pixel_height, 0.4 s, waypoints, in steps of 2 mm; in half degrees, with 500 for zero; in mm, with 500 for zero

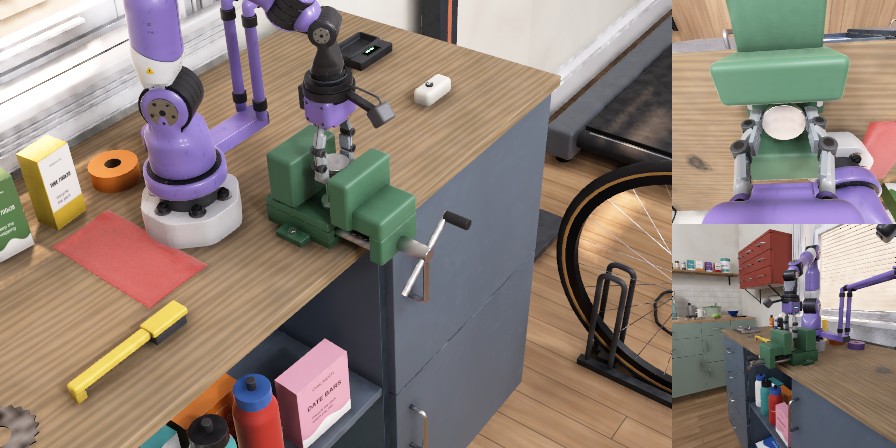R -42 706 1040, 0 100 0, -63 0 -77, 42. Camera 1697, -4 61 79, 100 6 0

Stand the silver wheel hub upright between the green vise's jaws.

R334164495500500500518
